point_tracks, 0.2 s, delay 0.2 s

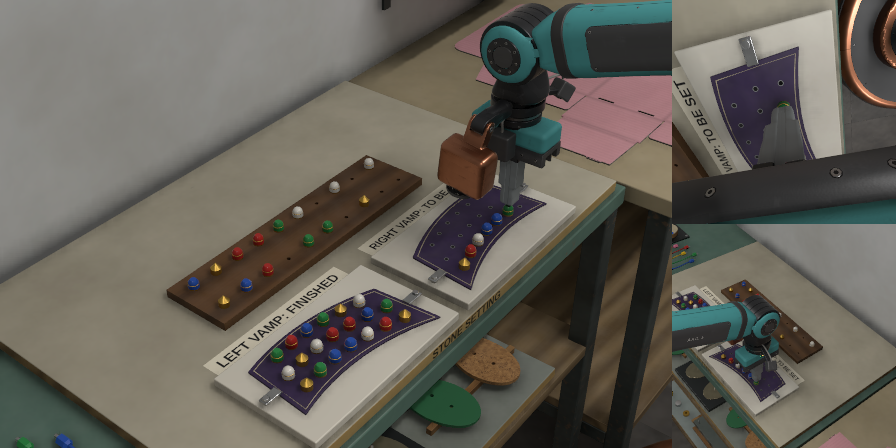R 238 -41 1377, 3 81 58, 77 36 -53, 0. Camera 1648, -3 -81 -59
0: (515.7, 116.2, 1.307)
1: (502.6, 190.3, 1.382)
2: (515.2, 195.3, 1.371)

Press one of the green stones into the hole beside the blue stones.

0: (514.8, 131.0, 1.319)
1: (502.0, 203.6, 1.395)
2: (514.4, 208.7, 1.384)
